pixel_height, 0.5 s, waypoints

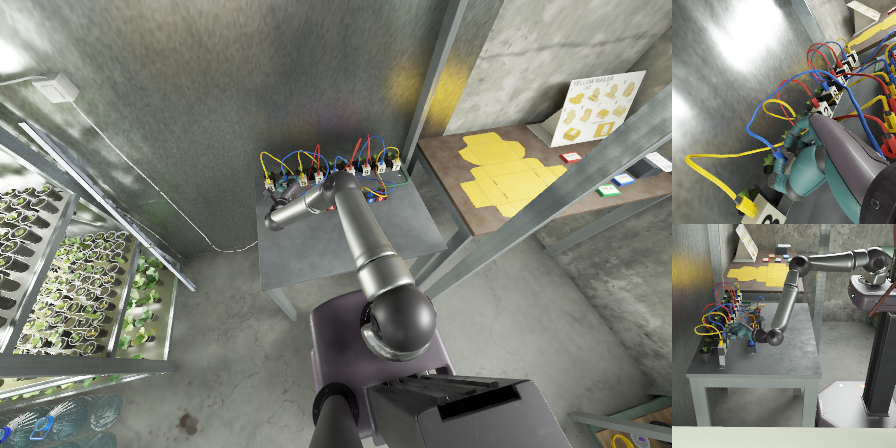R -218 752 700, -42 24 87, 88 -11 46, 12, tips 21 28 106, 18 65 108, 7 45 65, -10 42 58, -22 40 53. Base. Head -12 58. Camera 857, 0 85 53, 100 0 0

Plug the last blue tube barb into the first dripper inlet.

R286176194499473499501t496499501i499502500m500499509r500499506l501499506 B500500500
